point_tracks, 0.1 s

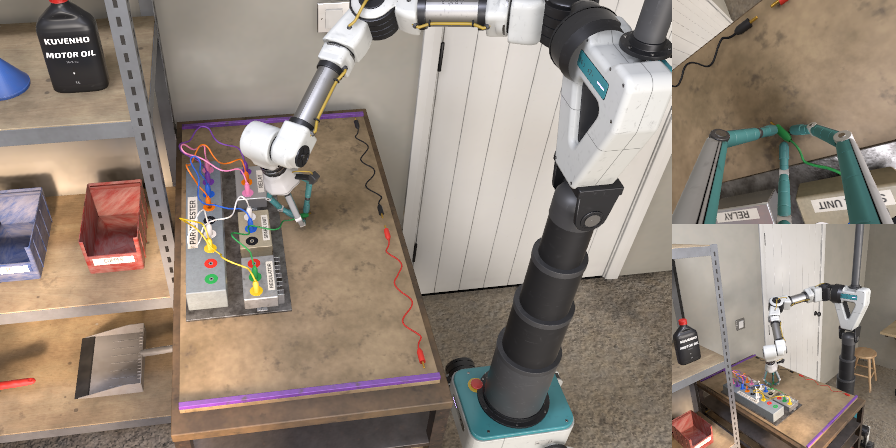R -86 -22 1741, 23 51 83, -67 70 -24, 21, tips 0 -18 200, 14 8 200, -15 8 200. Base. Camera 1229, 2 -72 -70
0: (285.2, 186.7, 1.641)
1: (305.1, 208.0, 1.746)
2: (293.4, 220.0, 1.736)
3: (0.000, -0.018, 0.200)
4: (0.014, 0.008, 0.200)
5: (-0.015, 0.008, 0.200)
base: (0.000, 0.000, 0.000)

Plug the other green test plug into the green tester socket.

0: (283.2, 191.3, 1.643)
1: (305.7, 209.2, 1.748)
2: (295.1, 221.2, 1.741)
3: (0.000, -0.017, 0.200)
4: (0.011, 0.006, 0.200)
5: (-0.013, 0.007, 0.200)
